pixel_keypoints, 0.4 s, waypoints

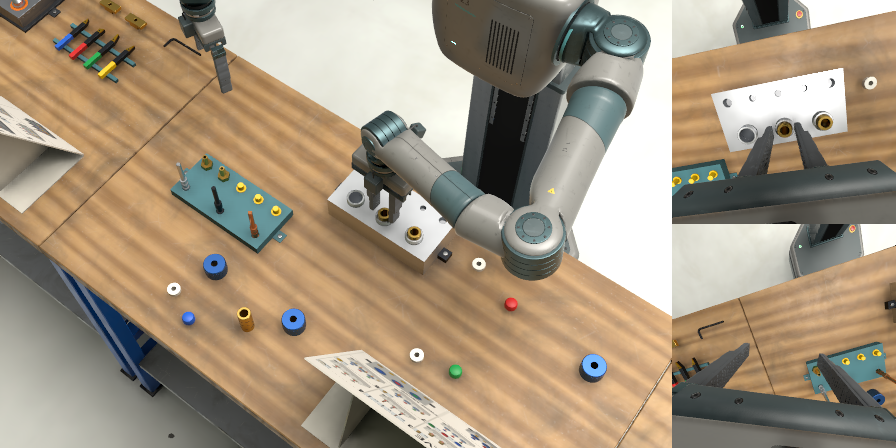R -264 -343 1967, 5 50 86, 45 76 -47, 125. L 99 -30 1872, 4 51 86, 76 54 -36, 39. Base. Camera 1701, -4 -50 -86

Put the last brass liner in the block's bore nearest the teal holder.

R373269474370292473395356477 L557437469569498470544472471 B500500500
